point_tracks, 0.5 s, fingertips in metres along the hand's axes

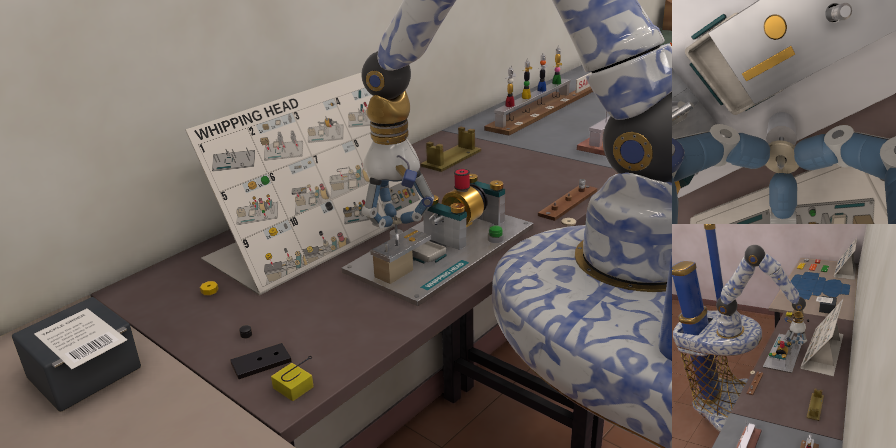R 98 -4 1168, 9 88 46, -96 -5 28, 18, tips 0 -19 133, 15 8 132, -14 7 132. Base. Camera 581, -9 -89 -45
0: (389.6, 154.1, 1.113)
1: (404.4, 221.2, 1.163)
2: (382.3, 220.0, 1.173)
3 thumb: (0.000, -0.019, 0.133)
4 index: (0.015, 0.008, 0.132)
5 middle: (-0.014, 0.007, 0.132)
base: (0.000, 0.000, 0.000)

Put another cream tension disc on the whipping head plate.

0: (390.2, 165.5, 1.122)
1: (400.5, 231.3, 1.174)
2: (387.2, 230.6, 1.180)
3 thumb: (0.000, -0.016, 0.131)
4 index: (0.012, 0.004, 0.130)
5 middle: (-0.010, 0.006, 0.130)
